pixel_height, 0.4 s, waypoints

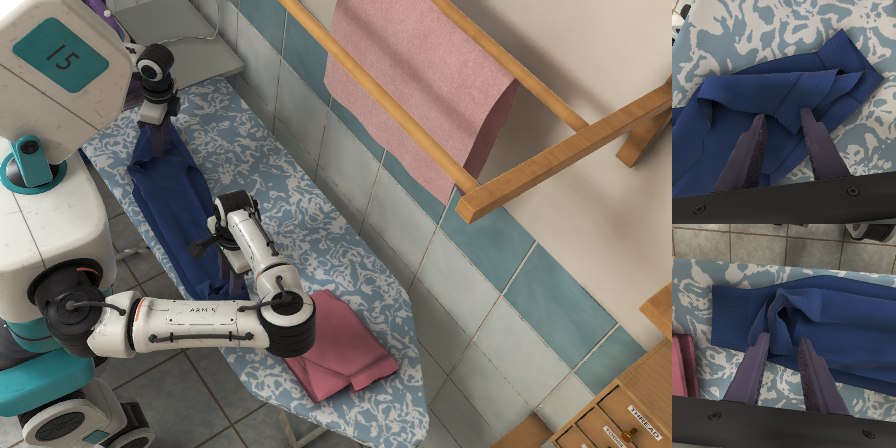R -34 1326 799, 0 100 0, -54 -1 84, 33. L -227 1331 1167, 0 100 0, 17 0 99, 39. Base. Camera 1361, 12 80 59, 99 -14 0

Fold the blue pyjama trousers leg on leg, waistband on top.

R230283028500500500495 L161145025500499500493 B500500500
